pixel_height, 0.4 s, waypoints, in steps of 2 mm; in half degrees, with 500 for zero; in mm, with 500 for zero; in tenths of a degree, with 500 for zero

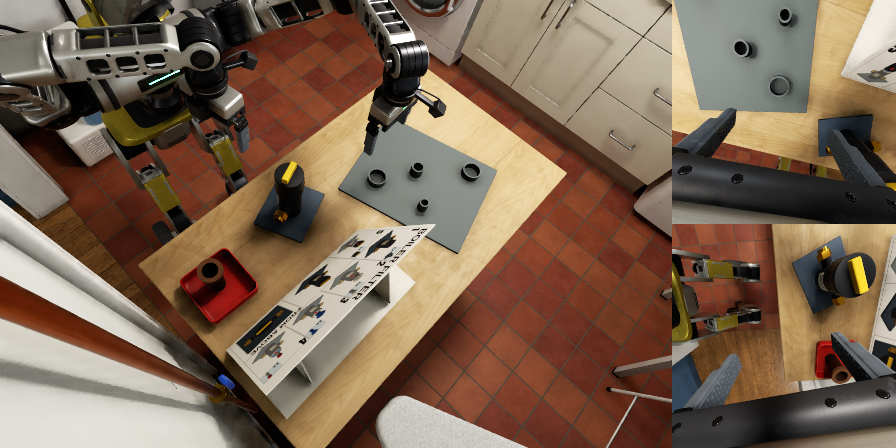R -168 689 530, 0 100 0, 81 0 -58, 109. L 178 743 589, 0 100 0, -66 1 -75, 110. Base. Camera 1819, 8 90 43, 100 -9 0

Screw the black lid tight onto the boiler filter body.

done
